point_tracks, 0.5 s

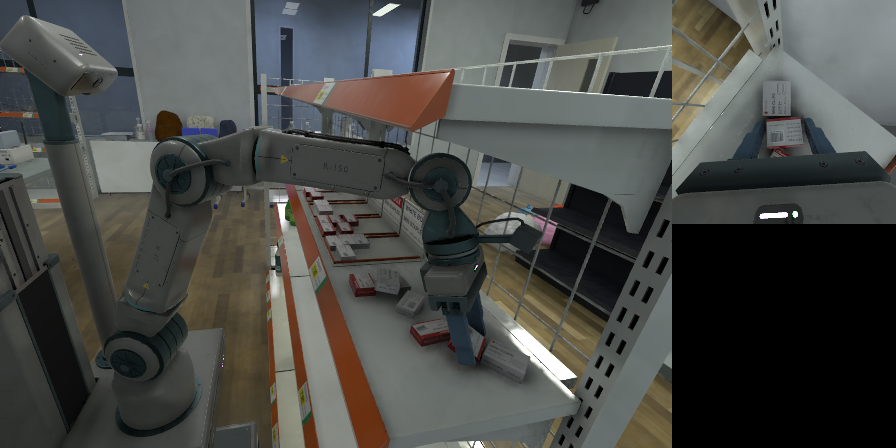R 186 159 438, 26 95 16, -56 28 -78, 58. Base. Camera 1280, 5 -92 -38
0: (453.3, 257.4, 0.419)
1: (476.6, 324.3, 0.468)
2: (463.4, 356.6, 0.408)
base: (0.000, 0.000, 0.000)

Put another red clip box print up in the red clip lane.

0: (453.6, 257.7, 0.419)
1: (475.4, 327.9, 0.461)
2: (465.5, 352.4, 0.415)
